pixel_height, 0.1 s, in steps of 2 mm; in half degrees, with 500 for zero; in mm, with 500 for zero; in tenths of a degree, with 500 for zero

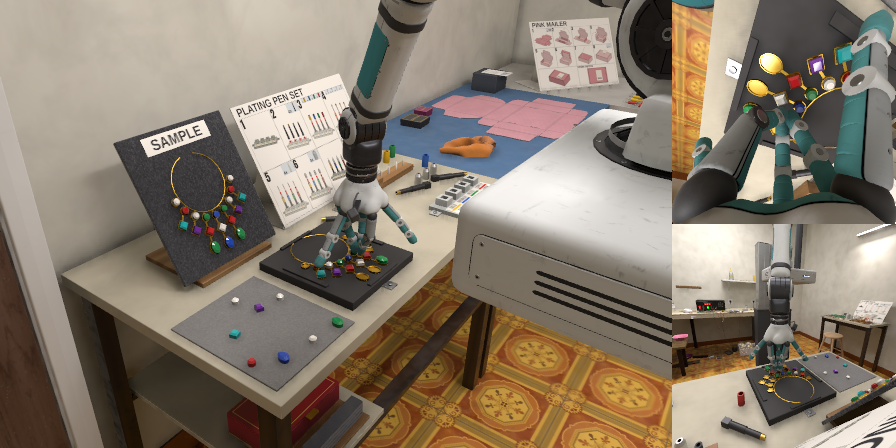R 49 570 974, 0 100 0, -43 0 90, 0, tips 0 -6 147, 104 -34 137, 6 5 151, -7 6 149, -104 -34 137. Base. Camera 1371, 0 47 88, 100 0 0

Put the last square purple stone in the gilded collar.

R354246400500507500500t500498499i504499497m497499498r503500498l498499498 B500500500
